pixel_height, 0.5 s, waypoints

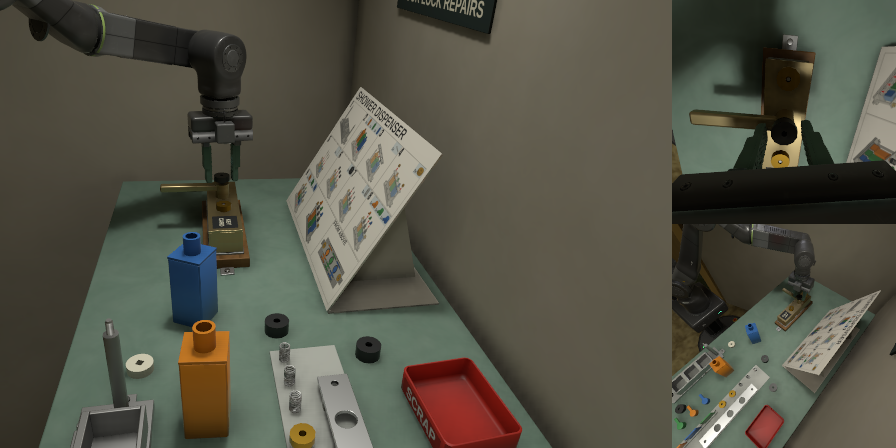R -192 384 941, 0 100 0, 92 0 40, 39. Camera 498, 3 45 89, 100 -8 0

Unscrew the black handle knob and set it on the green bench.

R221174114500629500500
